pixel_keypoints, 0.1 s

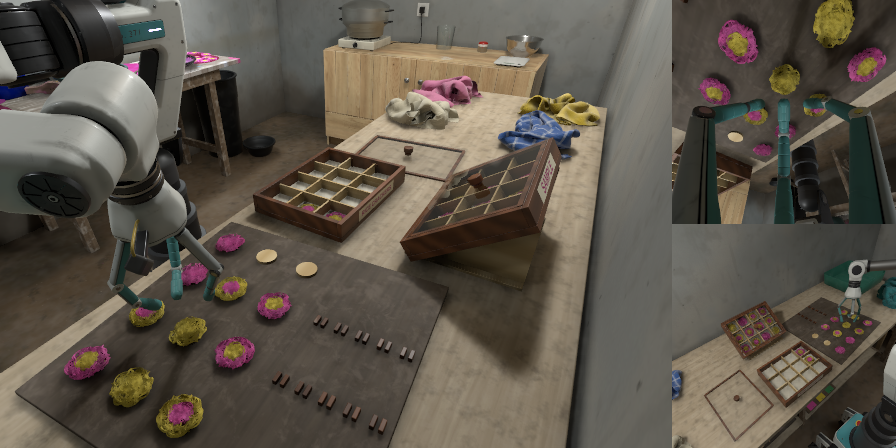R -225 91 582, -5 65 76, -95 -26 16, 61, tips 0 -40 200, 35 20 200, 27 -15 166. Base. Camera 472, -1 -83 -56

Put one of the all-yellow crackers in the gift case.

R324529508370614507324592506t500500500i500499500m500500500 B500500500
